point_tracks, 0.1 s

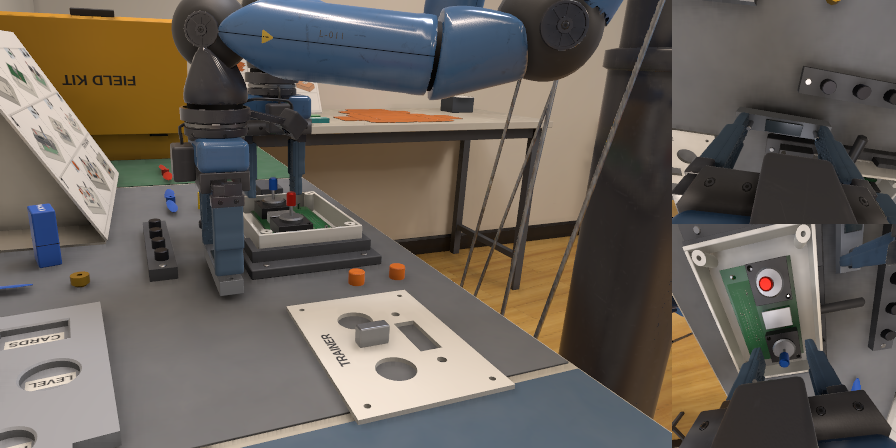R -87 -52 731, -2 96 29, -93 9 -36, 54. L -126 25 581, -3 95 30, -35 -29 89, 89. Base. Camera 238, 3 -95 -30
0: (271.1, 96.1, 0.696)
1: (297.6, 183.5, 0.744)
2: (245.7, 186.8, 0.717)
10: (215.6, 136.5, 0.545)
11: (213.2, 230.7, 0.630)
12: (228.9, 263.6, 0.533)
base: (0.000, 0.000, 0.000)

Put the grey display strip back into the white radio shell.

0: (272.0, 75.8, 0.689)
1: (298.8, 165.3, 0.738)
2: (246.5, 168.0, 0.711)
10: (222.9, 108.4, 0.546)
11: (220.2, 207.4, 0.626)
12: (235.4, 233.1, 0.539)
